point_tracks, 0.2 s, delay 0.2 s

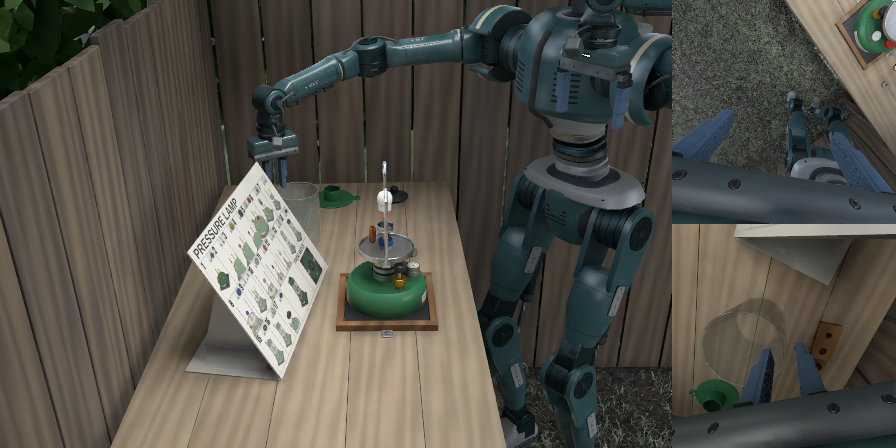R -144 -97 1780, 4 89 45, -90 23 -38, 25. L 445 -195 1304, 4 89 45, -55 -36 76, 110. Base. Camera 881, -4 -89 -45
0: (270.9, 135.5, 1.726)
1: (283.5, 180.6, 1.789)
2: (266.3, 184.6, 1.772)
10: (596.1, 44.0, 1.249)
11: (559.3, 103.5, 1.353)
12: (619.0, 121.6, 1.255)
base: (0.000, 0.000, 0.000)

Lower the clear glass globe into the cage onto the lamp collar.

0: (271.8, 141.0, 1.731)
1: (284.2, 185.9, 1.793)
2: (267.1, 189.8, 1.777)
10: (596.1, 43.7, 1.249)
11: (559.3, 103.3, 1.353)
12: (619.0, 121.4, 1.255)
